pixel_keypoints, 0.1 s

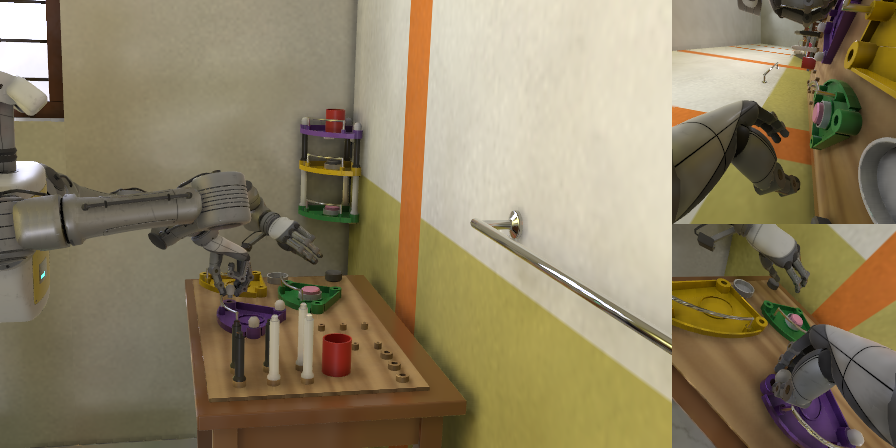R -252 156 2013, -3 97 22, 90 -7 44, 13, tips 16 36 133, 26 65 135, 6 66 135, -11 47 60. L -60 90 2207, 78 63 -2, -15 21 97, 64, tips 12 -11 134, 26 -91 136, 7 -90 136, -11 -43 72. Base. Camera 663, 3 -98 -22

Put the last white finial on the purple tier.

R393524500389597502397596499t498519493i498490497m500489495r500499500 L441507500474554502478545498t500501500i500500500m500500500r500500500 B500500500
